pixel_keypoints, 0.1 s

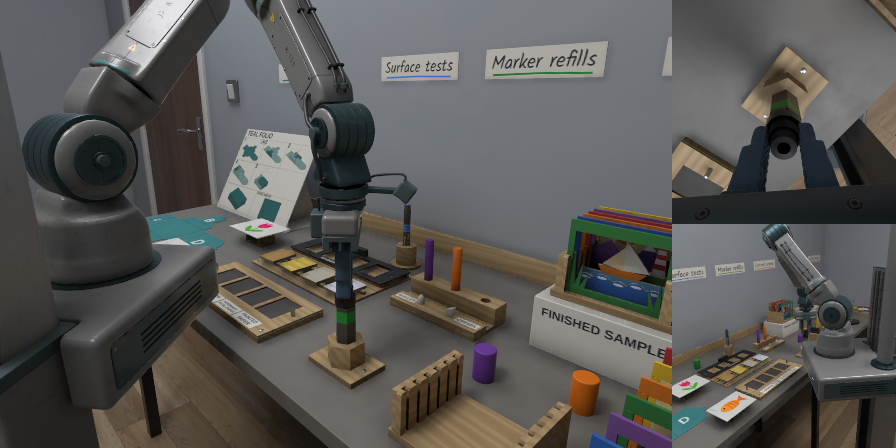R 12 90 682, 2 96 29, -10 29 -95, 23. Base. Camera 422, -2 -96 -29

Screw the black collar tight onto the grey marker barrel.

R506473500509584495506598506
